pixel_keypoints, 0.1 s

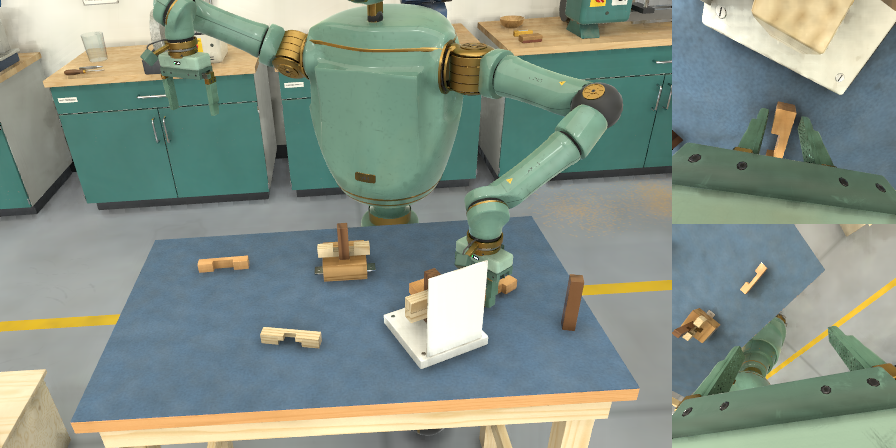R -326 -269 1312, 6 86 51, -88 -20 44, 110. L 303 149 1200, 7 86 51, -59 -37 72, 40. Base. Camera 785, -6 -86 -51

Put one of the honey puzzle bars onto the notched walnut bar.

R348245500 L646537503632599503654619503 B500500500
